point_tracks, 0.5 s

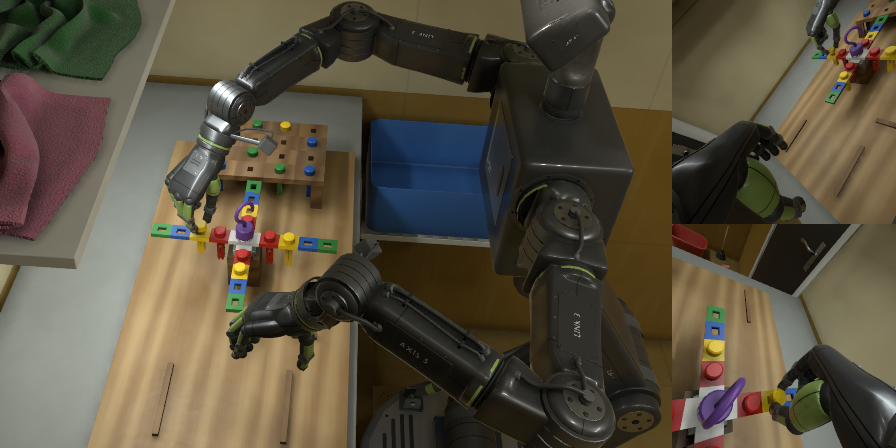R -243 -3 1494, -6 73 68, -62 51 -60, 9, tips 15 29 124, 15 60 126, 7 45 64, -10 42 56, -22 42 51. L -83 177 1180, -6 75 66, 89 35 -31, 66, tips 15 -6 124, 21 -87 125, 4 -87 125, -13 -87 121, -27 -87 110. Base. Camera 1161, 6 -74 -67
0: (194.9, 169.1, 1.412)
1: (204.0, 217.4, 1.502)
2: (192.5, 225.6, 1.485)
3: (0.015, 0.029, 0.124)
4: (0.015, 0.060, 0.126)
5: (0.007, 0.045, 0.064)
6: (-0.010, 0.042, 0.056)
7: (-0.022, 0.042, 0.051)
10: (277.4, 289.8, 1.100)
11: (302.8, 361.3, 1.166)
12: (249.9, 337.3, 1.193)
13: (0.015, -0.006, 0.124)
14: (0.021, -0.087, 0.125)
15: (0.004, -0.087, 0.125)
16: (-0.013, -0.087, 0.121)
17: (-0.027, -0.087, 0.110)
base: (0.000, 0.000, 0.000)

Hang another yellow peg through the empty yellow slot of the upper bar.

0: (195.8, 174.3, 1.420)
1: (202.8, 223.4, 1.508)
2: (194.9, 229.0, 1.495)
3: (0.016, 0.042, 0.121)
4: (0.017, 0.046, 0.121)
5: (0.007, 0.045, 0.063)
6: (-0.011, 0.042, 0.056)
7: (-0.021, 0.041, 0.052)
10: (277.5, 289.6, 1.100)
11: (302.9, 361.2, 1.166)
12: (249.9, 337.1, 1.193)
13: (0.015, -0.006, 0.125)
17: (-0.027, -0.090, 0.109)
